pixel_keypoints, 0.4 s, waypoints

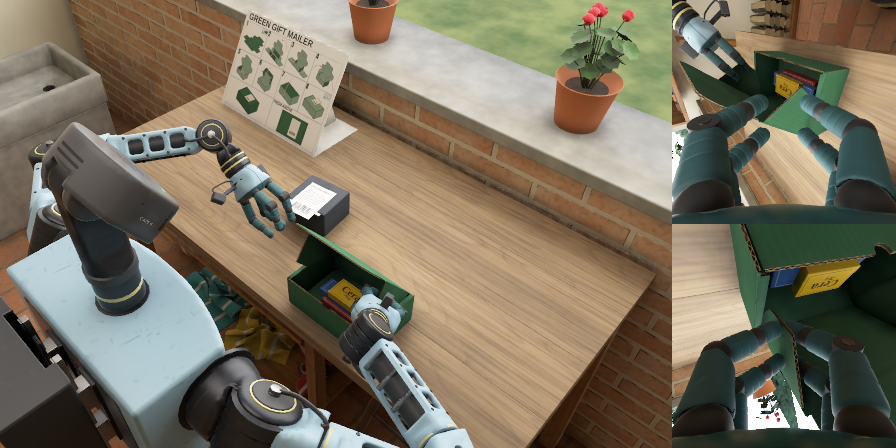R 87 159 1164, 18 -11 98, -83 -55 9, 0, tips 18 -8 127, 19 6 128, -19 8 128, -19 -5 127. L -117 0 1232, 59 80 8, -51 30 81, 28, tips 19 22 131, 19 -22 131, -19 -22 131, -19 22 131. Base. Camera 1045, 0 -72 -69

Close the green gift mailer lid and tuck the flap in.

R536645501548624500539615500t500508497i500477483m500472478r500520489 L418421524438499476455475491t500502500i500499500m500500500r500500500 B500500500
